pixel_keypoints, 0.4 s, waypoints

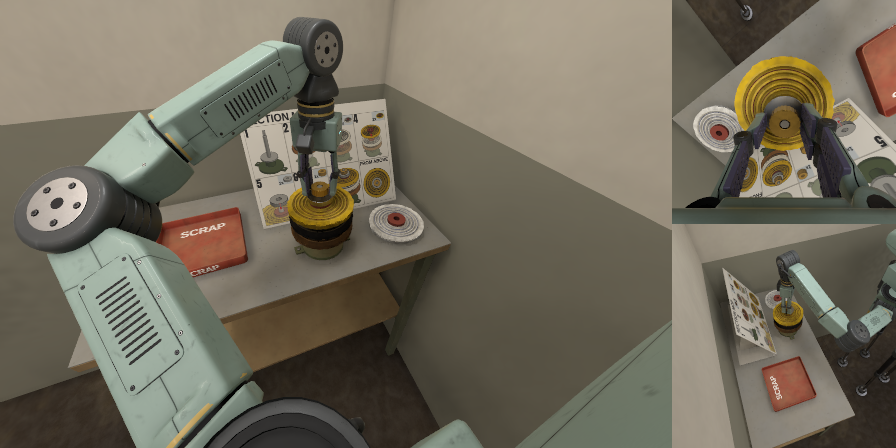R -34 -84 539, 0 73 68, -98 -15 16, 44. Camera 1315, 0 -73 -68

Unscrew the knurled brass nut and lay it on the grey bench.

R480359501496444495470437505
